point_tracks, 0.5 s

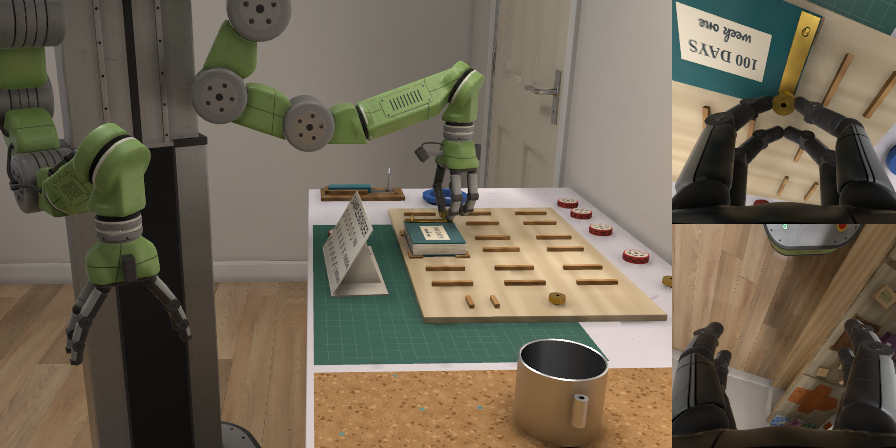R -286 158 1004, 0 95 31, 88 -14 45, 126, tips 18 -74 147, 18 74 147, -18 74 147, -18 -74 147. L 241 -27 1476, 0 95 31, -30 -29 91, 18, tips 18 17 147, 18 -18 147, -18 -7 143, -18 7 143. Base. Camera 490, 0 -95 -31
0: (120.7, 255.8, 0.967)
1: (73.4, 348.7, 0.971)
2: (180.0, 326.1, 1.037)
3: (0.018, -0.074, 0.147)
4: (0.018, 0.074, 0.147)
5: (-0.018, 0.074, 0.147)
6: (-0.018, -0.074, 0.147)
10: (456.3, 151.9, 1.439)
11: (449.0, 207.2, 1.493)
12: (457.4, 212.4, 1.458)
13: (0.018, 0.017, 0.147)
14: (0.018, -0.018, 0.147)
15: (-0.018, -0.007, 0.143)
16: (-0.018, 0.007, 0.143)
base: (0.000, 0.000, 0.000)

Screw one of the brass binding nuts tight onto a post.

0: (120.7, 255.6, 0.967)
1: (73.5, 348.5, 0.972)
2: (180.1, 325.8, 1.037)
10: (454.8, 154.4, 1.422)
11: (455.6, 211.7, 1.466)
12: (448.0, 214.0, 1.451)
13: (0.018, 0.009, 0.144)
14: (0.018, -0.004, 0.142)
15: (-0.018, -0.005, 0.142)
16: (-0.018, 0.007, 0.142)
